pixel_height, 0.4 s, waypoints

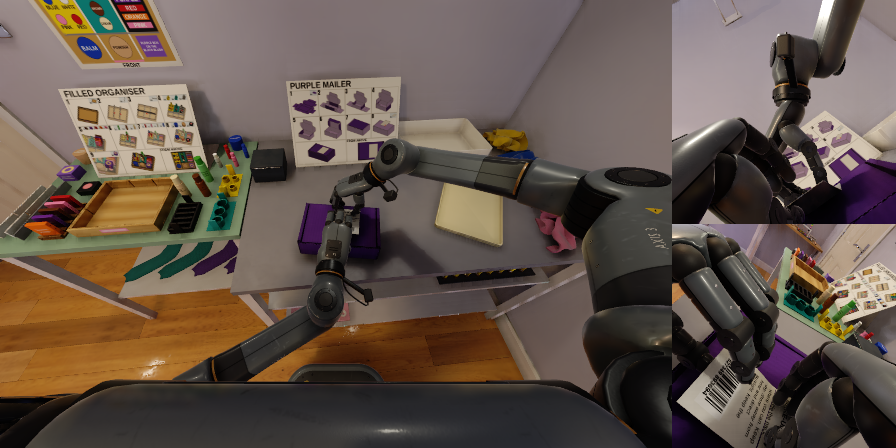R 33 505 434, -1 100 -1, -98 -1 20, 21, tips 17 28 124, 25 66 125, 6 65 124, -14 66 121. L 22 483 360, 10 57 81, -8 82 -57, 23, tips 17 -25 123, 25 -65 125, 6 -65 125, -14 -66 121. Base. Head 0 53. Camera 591, 0 79 61, 100 0 0

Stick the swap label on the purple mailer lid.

R346212079500500500499t499501500i500500500m500502501r500500500 L343226107500500500497t500497500i500500500m500500500r500500500 B500500500
